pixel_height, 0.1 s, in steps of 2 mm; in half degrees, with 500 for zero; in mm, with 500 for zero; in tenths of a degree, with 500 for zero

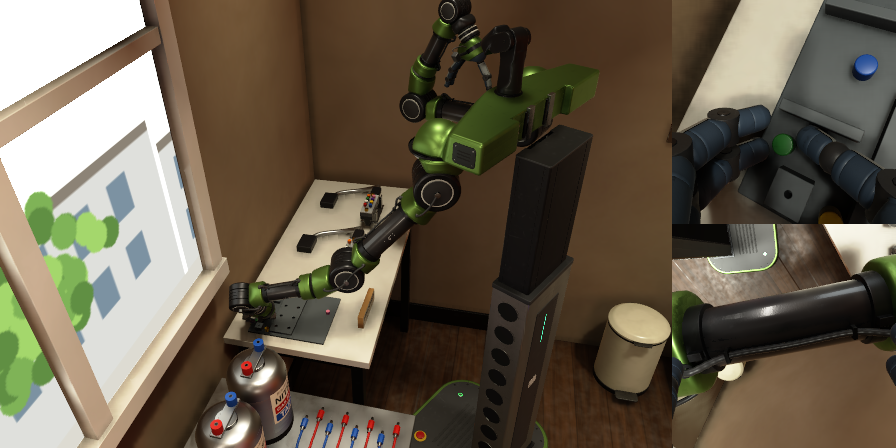R 373 710 1703, 0 100 0, -71 0 71, 126, tips 0 -75 146, 12 74 147, -12 74 147. L -335 1383 1430, -25 82 51, 97 25 8, 16, tips 0 17 145, 12 -17 146, -12 -16 146. Base. Camera 2261, -3 58 82, 100 5 0

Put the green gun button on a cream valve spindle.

R468086776 L257317438500500500493t500497500i500504500m500503500 B500500500
